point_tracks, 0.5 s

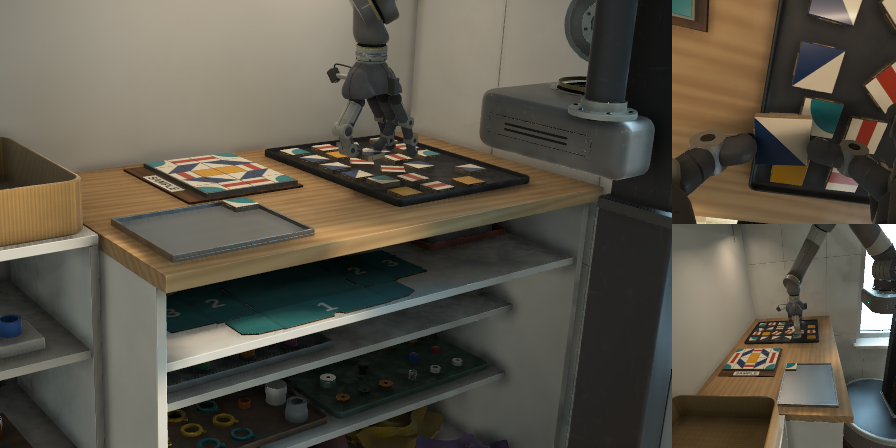R 62 -137 1852, -2 95 32, 69 -22 69, 41, tips 0 -35 158, 30 99 175, 0 29 160, -30 95 176. Base. Camera 498, 4 -95 -30
0: (369.3, 89.2, 1.814)
1: (356.5, 154.1, 1.831)
2: (377.9, 148.7, 1.873)
3: (0.000, -0.035, 0.158)
4: (0.030, 0.099, 0.175)
5: (0.000, 0.029, 0.160)
6: (-0.030, 0.095, 0.176)
base: (0.000, 0.000, 0.000)

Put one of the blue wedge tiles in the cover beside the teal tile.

0: (314.7, 95.2, 1.741)
1: (305.4, 161.9, 1.766)
2: (324.2, 157.3, 1.796)
3: (0.000, -0.029, 0.155)
5: (0.000, 0.019, 0.156)
